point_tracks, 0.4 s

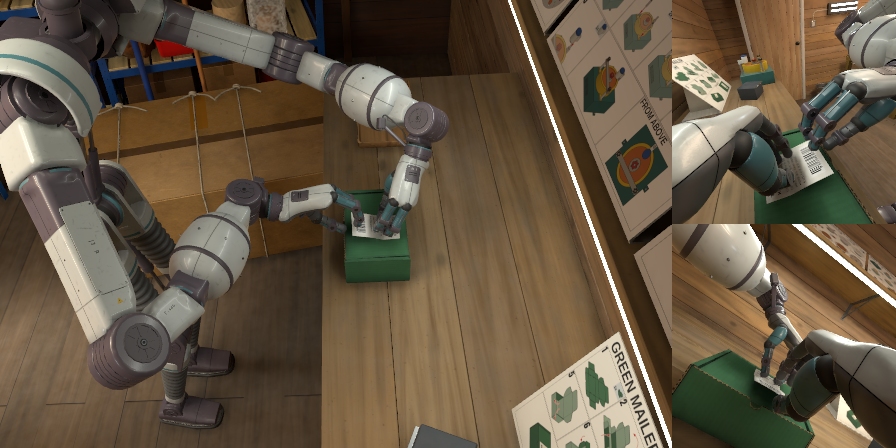R 27 -5 1594, 67 50 54, 74 -47 -48, 26, tips 22 35 154, 33 81 155, 9 81 155. L 110 -7 1611, -36 68 64, -2 -69 73, 18, tips 21 -39 153, 34 -77 155, 9 -77 155. Base. Camera 1278, -5 -68 -73
0: (310.8, 193.9, 1.529)
1: (339.2, 225.6, 1.605)
2: (353.8, 216.4, 1.583)
3: (0.022, 0.035, 0.154)
4: (0.033, 0.081, 0.155)
5: (0.009, 0.081, 0.155)
10: (403.1, 183.6, 1.535)
11: (381.1, 214.7, 1.625)
12: (382.2, 225.6, 1.598)
13: (0.021, -0.039, 0.153)
14: (0.034, -0.077, 0.155)
15: (0.009, -0.077, 0.155)
base: (0.000, 0.000, 0.000)

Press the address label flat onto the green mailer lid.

0: (314.0, 214.3, 1.491)
1: (349.7, 242.4, 1.559)
2: (362.6, 231.7, 1.533)
3: (0.021, 0.035, 0.154)
5: (0.009, 0.081, 0.154)
10: (403.2, 188.5, 1.543)
11: (380.6, 217.4, 1.637)
12: (381.9, 230.5, 1.605)
13: (0.022, -0.039, 0.153)
15: (0.009, -0.091, 0.160)
